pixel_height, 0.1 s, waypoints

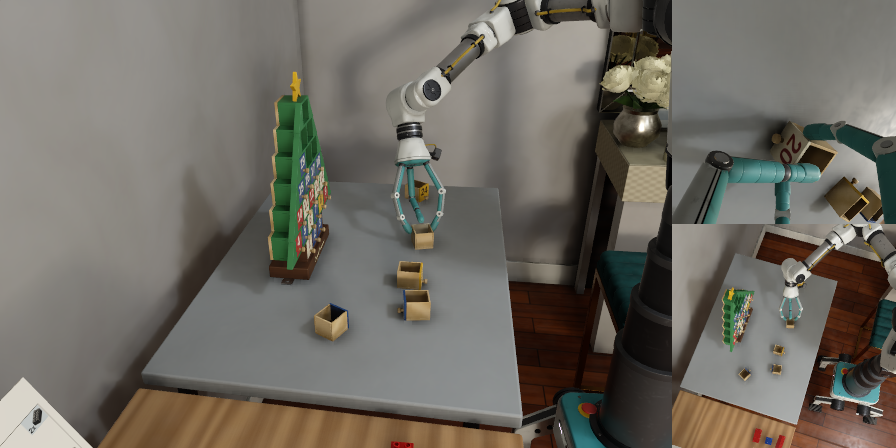R 160 626 1155, 5 87 -50, 10 -50 -86, 45, tips 0 30 179, 26 13 202, -24 12 201. Camera 653, -2 47 88, 100 5 0

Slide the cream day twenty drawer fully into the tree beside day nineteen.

R418222037500501500485t500500500i491497498m509499499
